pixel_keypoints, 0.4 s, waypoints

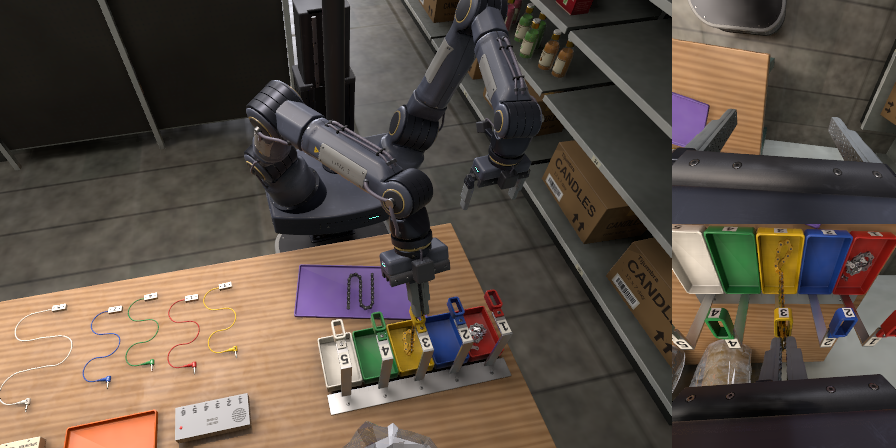R 153 153 831, 17 91 38, 95 -26 18, 5. L 351 -59 1046, 2 63 78, 97 -21 15, 110. Camera 937, -2 -63 -78

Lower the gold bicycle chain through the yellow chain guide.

R575535499573627498592618501 L665403500
